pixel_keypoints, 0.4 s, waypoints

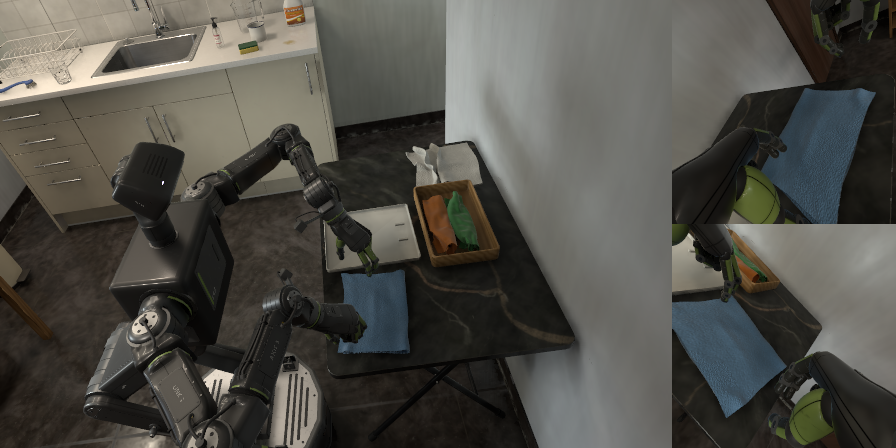R 20 260 1089, 15 73 66, 94 -31 12, 25, tips 15 27 125, 23 66 125, 6 66 125, -10 40 66, -21 39 59. L 54 107 1280, 14 73 67, -77 -34 54, 85, tips 15 4 124, 24 -97 125, 6 -97 126, -10 -41 66, -21 -40 60. Base. Camera 1029, -15 -73 -66

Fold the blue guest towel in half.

R497626464498680466513669468t500501500i500500500m500500500r500500499l501500500 L521528481518558487534594475t500500500i500500501m500500500l499500499 B500500500
